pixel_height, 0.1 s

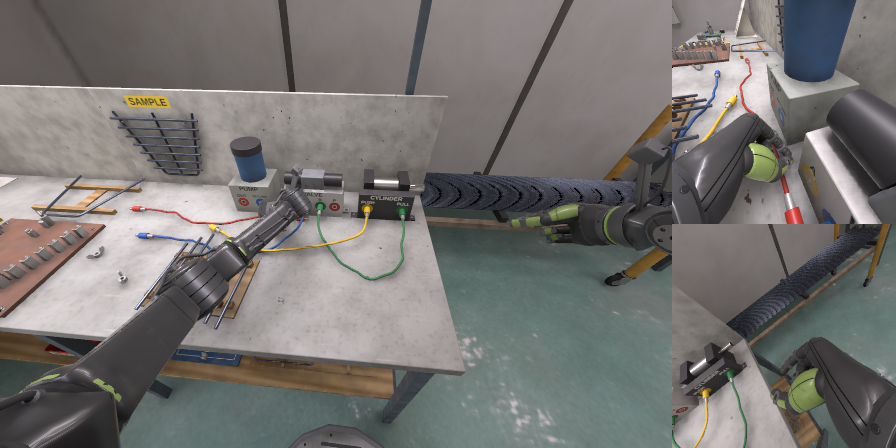R 380 345 375, -66 59 46, 73 34 60, 14, tips 15 26 125, 15 67 125, 6 43 74, -10 40 66, -21 39 59. L -191 536 624, 6 81 58, 99 1 -12, 0, tips 15 -42 123, 17 -51 124, 6 -43 71, -10 -40 63, -21 -40 56. Base. Camera 552, 0 69 73, 100 0 0

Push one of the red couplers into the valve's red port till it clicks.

R518220206t500500500i500500500m500500500r500500500l499500500 L278213016500500500500t500505501i499494502m500500503r500500502l500500502 B500500500
